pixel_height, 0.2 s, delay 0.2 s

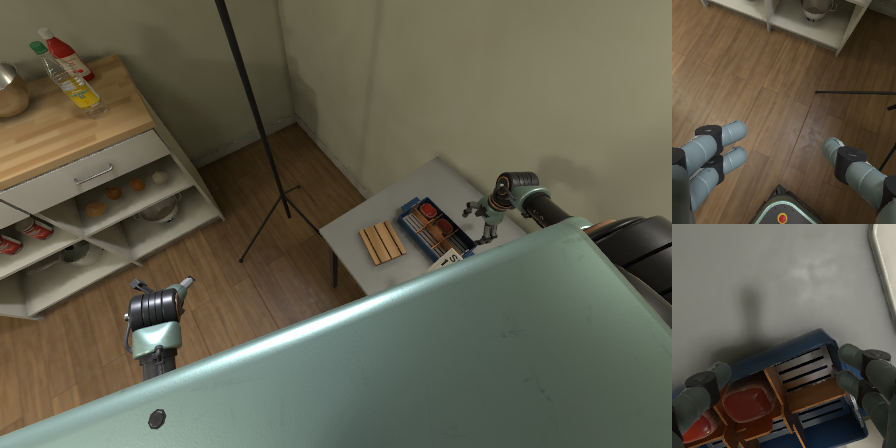R 457 783 395, -1 100 -1, 25 0 -97, 86, tips 0 -52 145, 12 51 147, -12 51 147. L -429 708 149, -41 87 28, 57 0 82, 59, tips 0 39 145, 12 -37 147, -12 -38 147. Base. Camera 877, 0 89 46, 100 0 0

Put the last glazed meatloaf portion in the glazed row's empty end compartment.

R497242090500523499501t500500500i500500500m500501500 L173297169t500500500i500500500m500500500 B500500500
